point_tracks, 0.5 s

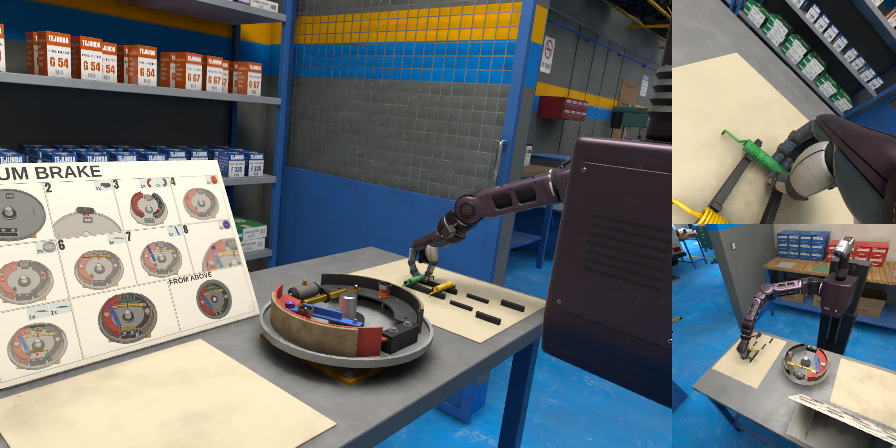R 193 117 1189, -9 97 21, -73 -21 65, 8, tips 13 28 104, 19 49 105, 6 49 105, -9 34 52, -17 33 47. Base. Camera 378, 8 -97 -22
0: (426.7, 223.2, 1.163)
1: (425.3, 276.4, 1.180)
2: (415.0, 273.1, 1.198)
3: (0.013, 0.028, 0.104)
4: (0.019, 0.049, 0.105)
5: (0.006, 0.049, 0.105)
6: (-0.009, 0.034, 0.052)
7: (-0.017, 0.033, 0.047)
base: (0.000, 0.000, 0.000)

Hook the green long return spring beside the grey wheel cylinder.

0: (426.0, 209.3, 1.149)
1: (423.2, 262.9, 1.168)
2: (415.7, 260.7, 1.181)
3: (0.014, 0.042, 0.099)
4: (0.019, 0.042, 0.103)
5: (0.005, 0.041, 0.102)
6: (-0.009, 0.034, 0.050)
7: (-0.018, 0.033, 0.044)
